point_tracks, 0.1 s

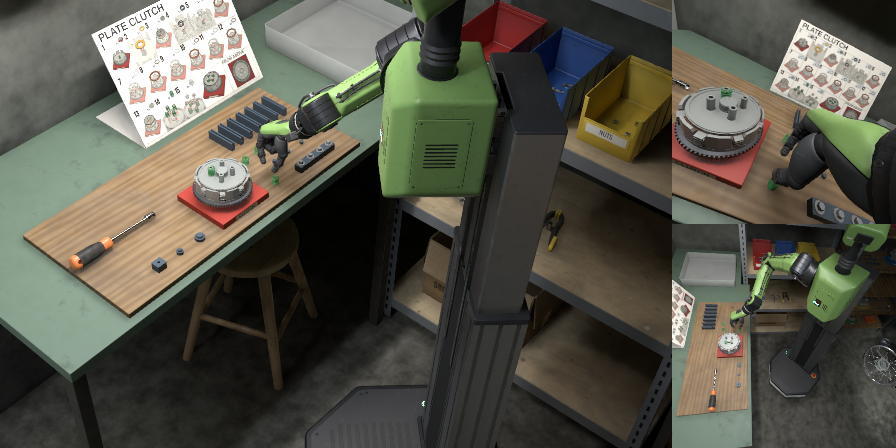R -155 -142 2166, -20 77 61, -72 -54 44, 12, tips 15 28 124, 15 66 126, 7 44 73, -10 40 66. Base. Camera 2317, 4 -73 -69
0: (276.7, 119.0, 2.093)
1: (273.1, 165.6, 2.159)
2: (263.7, 158.6, 2.173)
3: (0.015, 0.028, 0.124)
4: (0.015, 0.066, 0.126)
5: (0.007, 0.044, 0.073)
6: (-0.010, 0.040, 0.066)
base: (0.000, 0.000, 0.000)

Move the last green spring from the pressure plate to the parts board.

0: (260.4, 111.2, 2.063)
1: (254.9, 157.0, 2.133)
2: (246.6, 148.9, 2.148)
4: (0.015, 0.067, 0.125)
5: (0.006, 0.044, 0.074)
